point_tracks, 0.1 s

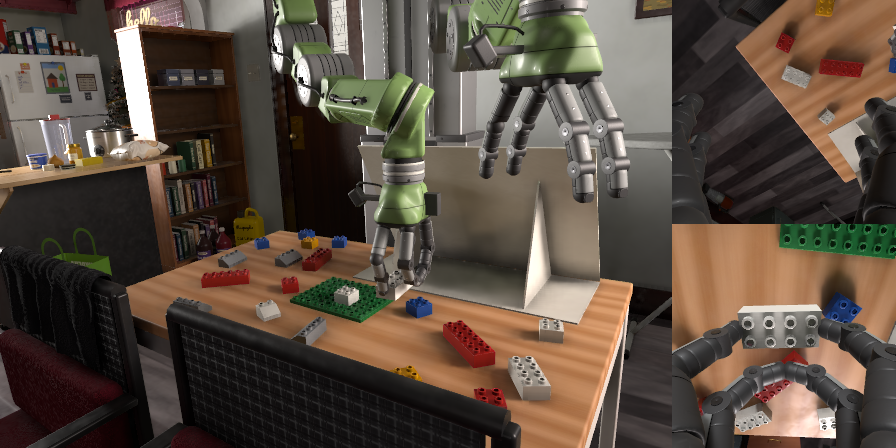R 106 83 720, 6 97 25, 52 -24 82, 56, tips 19 -39 146, 18 34 146, -18 5 139, -18 -5 139. L 213 -51 492, 6 96 26, -28 -23 93, 126, tips 18 74 147, 18 -74 147, -18 -74 147, -18 74 147. Base. Camera 358, -6 -97 -25
0: (403.3, 200.2, 0.691)
1: (394.4, 287.0, 0.689)
2: (415.0, 270.1, 0.752)
3: (0.019, -0.039, 0.146)
4: (0.018, 0.034, 0.146)
5: (-0.018, 0.005, 0.139)
6: (-0.018, -0.005, 0.139)
10: (548.9, 50.1, 0.461)
11: (499.8, 165.0, 0.560)
12: (598.5, 184.6, 0.424)
13: (0.018, 0.074, 0.147)
14: (0.018, -0.074, 0.147)
15: (-0.018, -0.074, 0.147)
16: (-0.018, 0.074, 0.147)
base: (0.000, 0.000, 0.000)

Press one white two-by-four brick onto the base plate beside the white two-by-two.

0: (402.1, 195.5, 0.693)
1: (394.1, 280.1, 0.699)
2: (412.7, 266.9, 0.748)
3: (0.019, 0.000, 0.133)
4: (0.018, -0.018, 0.121)
5: (-0.018, -0.015, 0.127)
6: (-0.018, 0.015, 0.127)
10: (549.1, 50.4, 0.461)
11: (500.0, 165.4, 0.559)
12: (598.9, 185.0, 0.423)
